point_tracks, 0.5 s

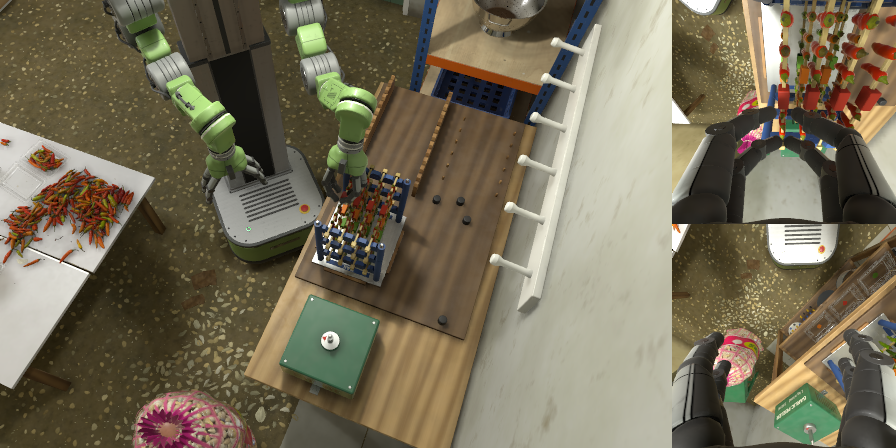R -261 -101 1310, 0 46 89, 92 -34 17, 126, tips 18 -74 147, 18 74 147, -18 74 147, -18 -74 147. L 15 -74 1279, -11 70 71, 93 33 -17, 15, tips 18 15 146, 18 -16 146, -18 -9 144, -18 8 144. Base. Camera 1373, -1 -46 -89
0: (224.5, 157.3, 1.204)
1: (206.2, 193.3, 1.298)
2: (260.6, 174.6, 1.323)
3: (0.018, -0.074, 0.147)
4: (0.018, 0.074, 0.147)
5: (-0.018, 0.074, 0.147)
6: (-0.018, -0.074, 0.147)
10: (347.2, 155.8, 1.194)
11: (347.5, 195.8, 1.276)
12: (334.7, 191.5, 1.282)
13: (0.018, 0.015, 0.146)
14: (0.018, -0.016, 0.146)
15: (-0.018, -0.009, 0.144)
16: (-0.018, 0.008, 0.144)
base: (0.000, 0.000, 0.000)

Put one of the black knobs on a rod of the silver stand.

0: (224.3, 157.1, 1.204)
1: (206.1, 193.1, 1.298)
2: (260.4, 174.5, 1.323)
10: (347.2, 150.6, 1.176)
11: (347.7, 191.6, 1.257)
12: (334.2, 187.0, 1.264)
13: (0.018, 0.016, 0.146)
15: (-0.018, -0.015, 0.146)
16: (-0.018, 0.016, 0.146)
